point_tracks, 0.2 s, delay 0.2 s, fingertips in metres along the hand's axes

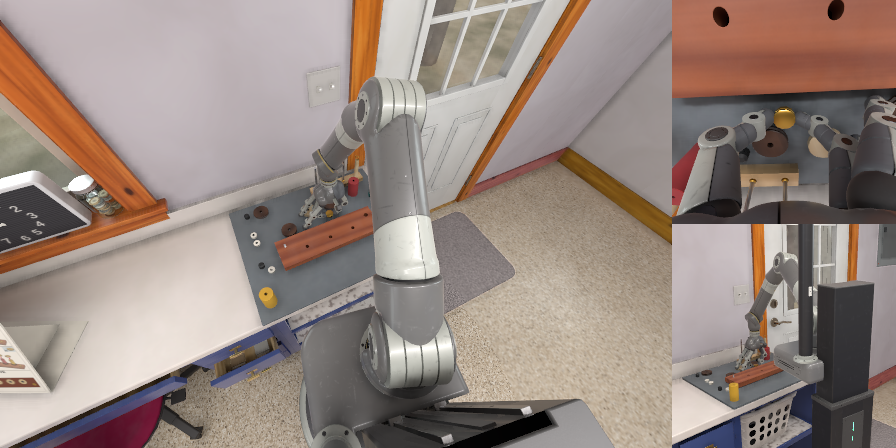R -25 -47 1060, 0 56 83, -94 28 -19, 25, tips 0 -25 176, 30 110 169, 0 24 178, -30 109 170. Base. Head -15 56. Camera 1661, 0 -57 -82
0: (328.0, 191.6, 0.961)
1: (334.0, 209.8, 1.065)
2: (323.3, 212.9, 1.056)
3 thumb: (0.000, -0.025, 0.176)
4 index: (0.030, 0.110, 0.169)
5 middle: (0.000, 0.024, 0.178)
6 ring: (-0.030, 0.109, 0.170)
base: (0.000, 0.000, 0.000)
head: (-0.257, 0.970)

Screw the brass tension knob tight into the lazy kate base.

0: (326.5, 187.4, 0.935)
1: (331.0, 206.9, 1.038)
2: (323.6, 209.3, 1.032)
3 thumb: (0.000, -0.014, 0.172)
4 index: (0.030, 0.104, 0.173)
5 middle: (0.000, 0.007, 0.172)
6 ring: (-0.030, 0.100, 0.174)
head: (-0.255, 0.970)
